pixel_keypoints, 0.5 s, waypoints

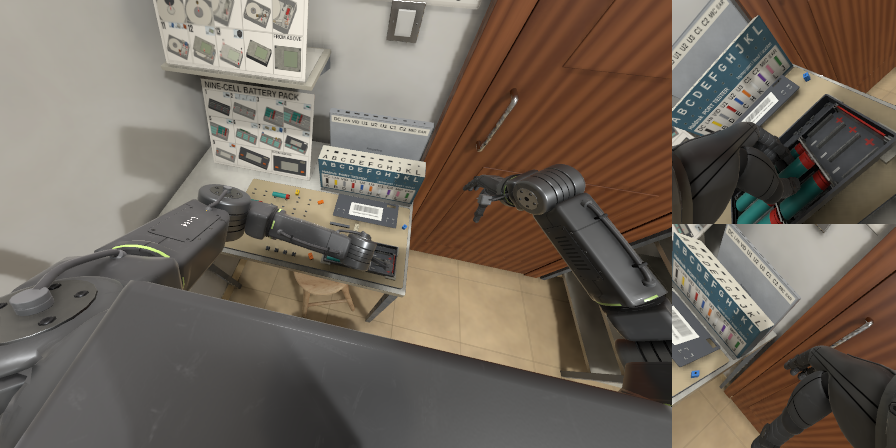R 356 -56 586, 0 50 87, 7 -87 50, 81, tips 13 -10 103, 18 89 104, 3 89 105, -11 90 102, -24 88 86. L 79 94 697, -4 59 80, -25 77 -58, 14, tips 12 -25 104, 20 -51 106, 5 -51 105, -9 -36 47, -18 -35 43. Base. Head 12 60. Camera 695, 0 -50 -87

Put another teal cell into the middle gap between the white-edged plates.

R663418500 L530511500523553496525535504t500503500i500496501m500496500r500501500l500500500 B500500500
